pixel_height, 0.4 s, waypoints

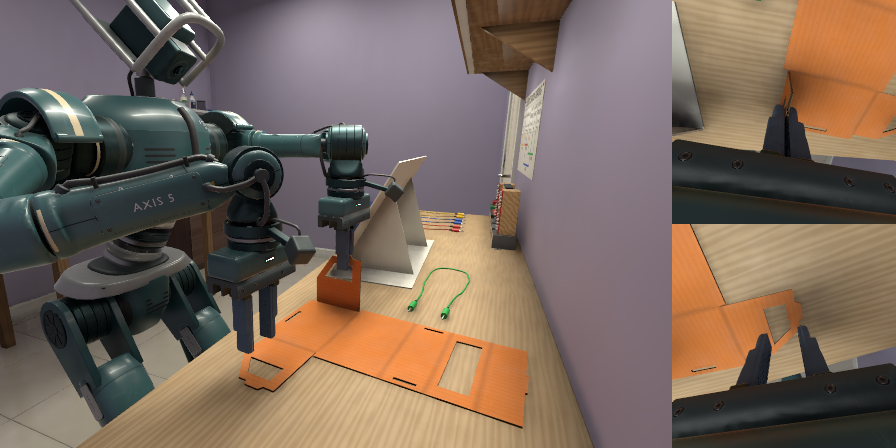R -99 246 431, 0 100 0, -48 -1 -87, 32. L 19 212 626, 0 100 0, -48 0 -88, 2. Base. Camera 303, 0 22 98, 100 -2 0

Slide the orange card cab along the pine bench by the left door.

R251329057501508501500 L347258091501508500498 B500500500
